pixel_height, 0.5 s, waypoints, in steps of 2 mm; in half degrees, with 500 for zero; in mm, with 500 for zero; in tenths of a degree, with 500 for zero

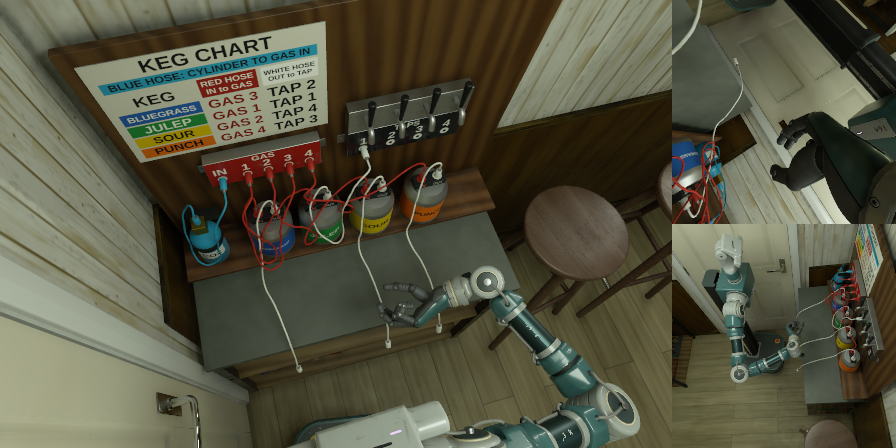R 113 1013 289, -94 6 34, -27 50 -83, 31, tips 15 24 124, 24 69 125, 7 70 125, -10 40 66, -21 39 59. Base. Camera 2057, 0 91 42, 100 0 0

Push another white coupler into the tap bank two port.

R356367460450515505500t500500500i500500500m500500500r500500500l500500500 B500500500
